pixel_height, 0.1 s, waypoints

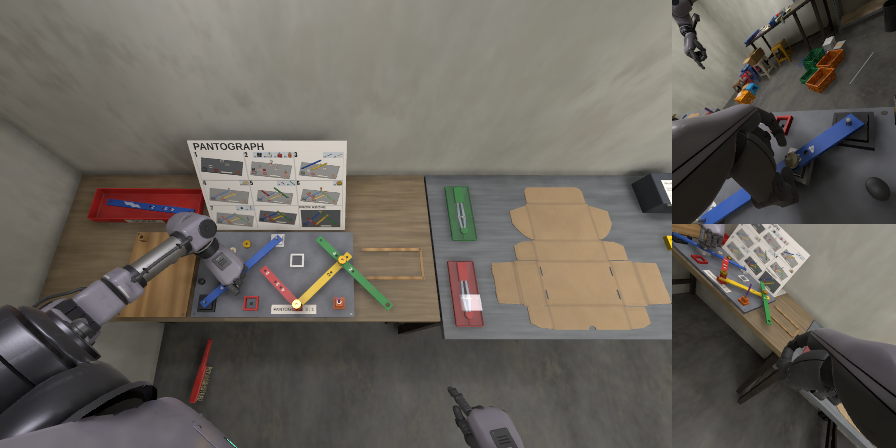R 273 773 -137, 0 100 0, -18 0 98, 0, tips 33 78 95, 26 110 121, 5 40 64, -11 37 59, -27 36 54. L -300 912 196, 0 100 0, -70 0 71, 17, tips 15 -24 108, 23 -68 109, 5 -44 74, -11 -40 66, -27 -38 59. Base. Head 35 68. Camera 939, 0 93 38, 100 0 0

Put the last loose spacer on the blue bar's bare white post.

R465421166t500500499i500499501m500500501r500500500l500500500 L228275057t500500500i500500500m500500500r500500500l500500500 B500500500 E497500
